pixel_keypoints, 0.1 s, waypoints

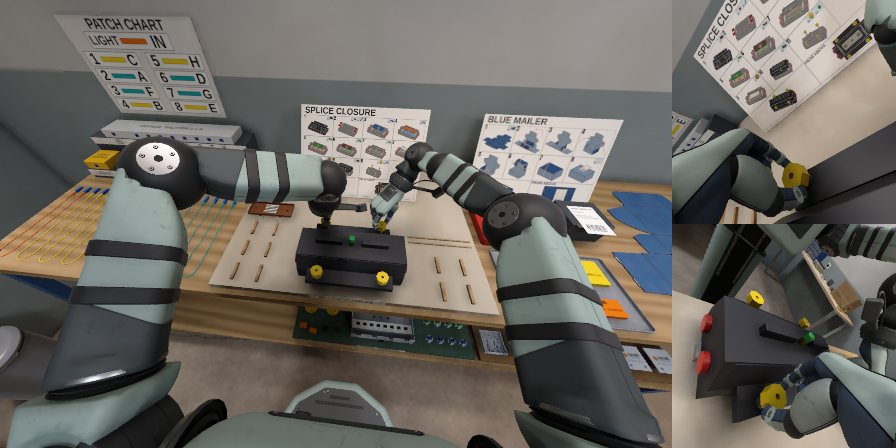R 131 0 640, 0 65 76, -83 42 -36, 12, tips 13 24 104, 12 59 105, 5 38 53, -8 36 47. L -30 -13 651, 1 66 75, 22 73 -64, 14, tips 11 -20 104, 13 -55 105, 5 -38 53, -9 -36 47. Base. Head 6 49. Camera 586, 0 -66 -76

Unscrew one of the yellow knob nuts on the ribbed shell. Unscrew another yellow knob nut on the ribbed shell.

R552450499547495497543501500t501511497i502486496m500500500r500499501 L486444498490495507487489492t500485496i502514496m500500500r500500500 B499500500 E501500
